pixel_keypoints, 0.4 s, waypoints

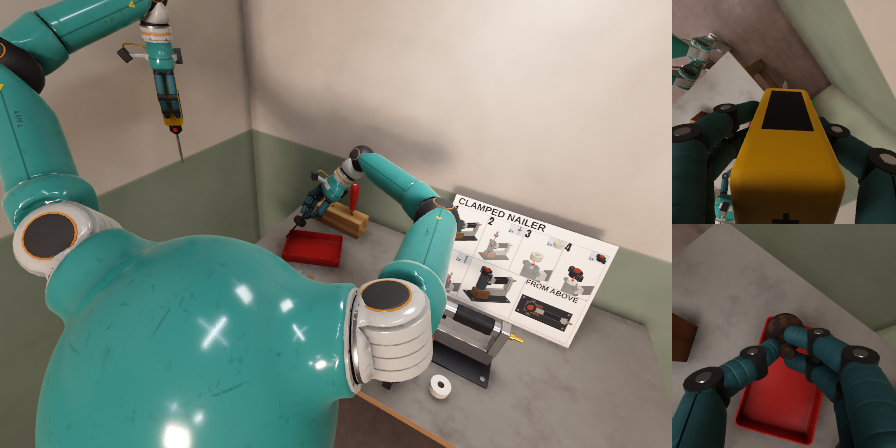R -85 -34 977, -66 62 42, -20 -69 69, 1, tips 0 -10 145, 12 8 146, -12 7 146. L -403 -286 791, -10 79 60, -34 -59 73, 36, tips 0 28 145, 12 -25 146, -12 -25 147. Base. Camera 754, 8 -79 -61

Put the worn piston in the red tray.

R505470540478499550478496545t500506497i500495498m500495498 L325244498337321492336330506t500476492i500520493m500519494 B500500500
